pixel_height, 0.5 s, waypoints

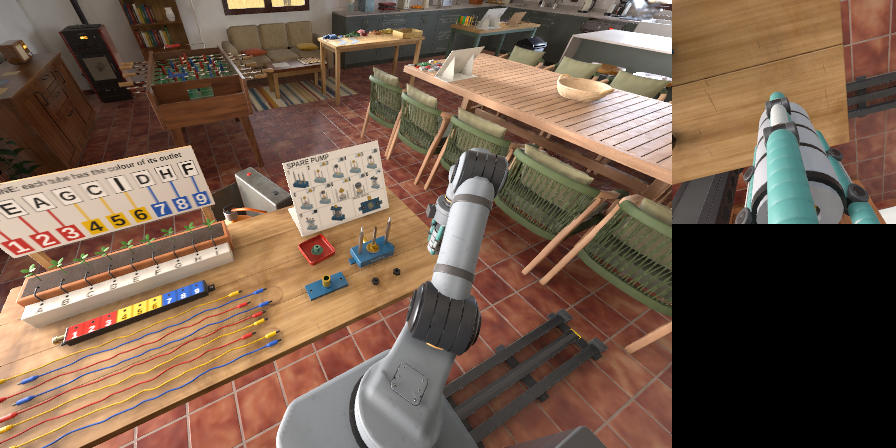R 368 736 638, 0 100 0, 57 0 82, 56. Camera 806, 0 70 71, 100 0 0

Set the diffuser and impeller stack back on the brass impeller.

R417217199499500500492
